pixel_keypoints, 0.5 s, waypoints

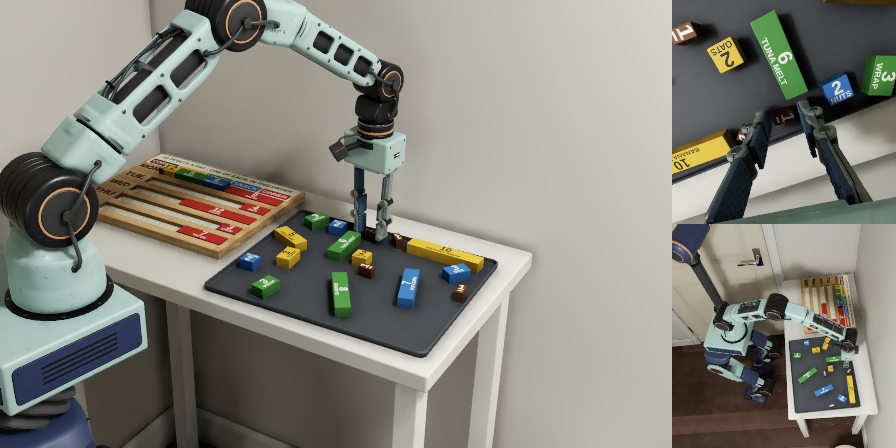R 64 1 1754, -3 89 46, -79 -30 53, 35. Base. Camera 845, 1 -89 -46

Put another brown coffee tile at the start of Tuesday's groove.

R535409500541502503526494497 B500500500
